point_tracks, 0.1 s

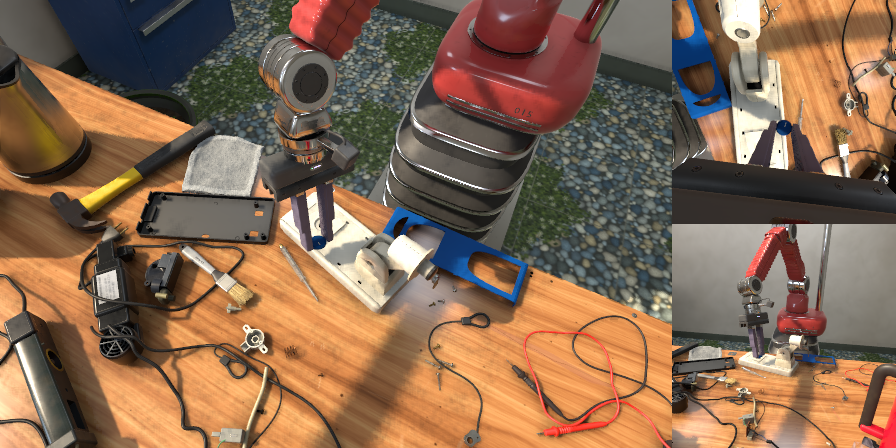R -32 22 669, 6 75 66, -84 40 -37, 28. Camera 647, 1 -54 -84
0: (308.6, 176.6, 0.589)
1: (328.0, 230.2, 0.678)
2: (303.3, 242.0, 0.660)

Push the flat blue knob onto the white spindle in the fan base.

0: (322.0, 176.2, 0.594)
1: (328.9, 222.4, 0.693)
2: (318.9, 227.4, 0.687)
